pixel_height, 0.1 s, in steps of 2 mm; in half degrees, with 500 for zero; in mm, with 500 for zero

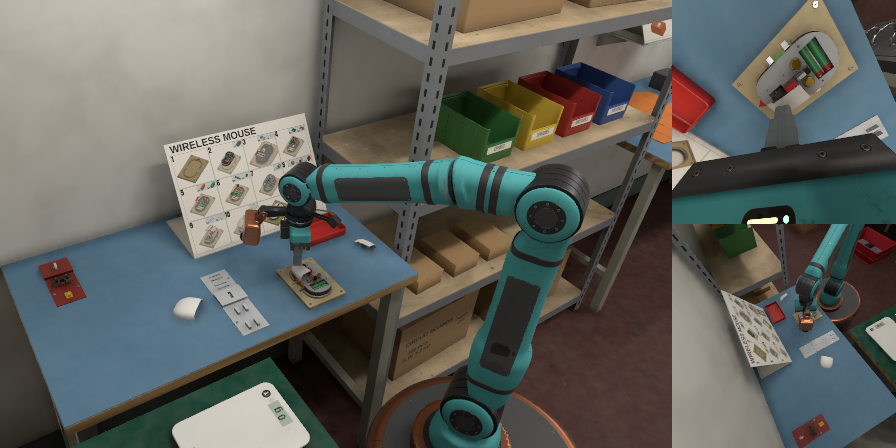R -20 967 1176, 0 100 0, 12 0 -99, 0. Camera 1829, 5 58 81, 100 -8 0

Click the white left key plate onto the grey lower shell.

R296260429500500500501
